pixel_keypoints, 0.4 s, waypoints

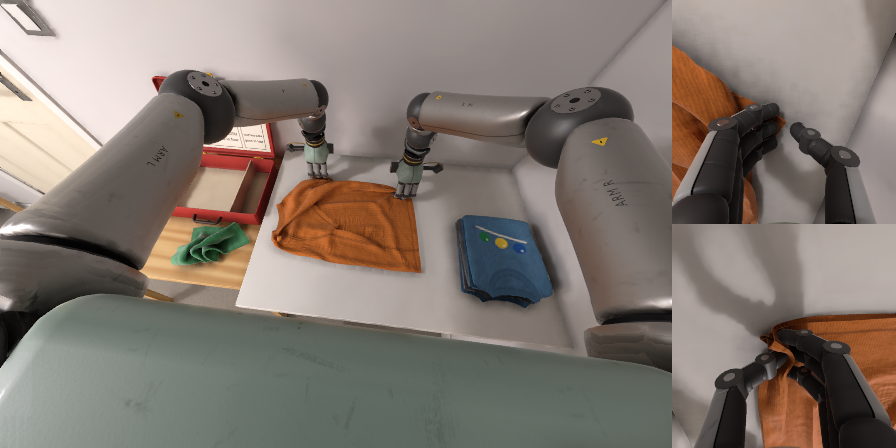R 223 -108 800, 1 54 84, 1 84 -54, 0, tips 0 -5 141, 23 3 143, 0 12 146, -23 3 143. L -57 -196 847, 4 39 92, 11 -92 38, 13, tips 0 16 145, 23 -14 146, 0 -15 147, -23 -14 146. Base. Camera 652, 0 -51 -86

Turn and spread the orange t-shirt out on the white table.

R573414504563449503564456503t500513494i500497499m500487496r500497499 L479380512483406513482421509t500500501i500500501m500499500r500499501 B500500500
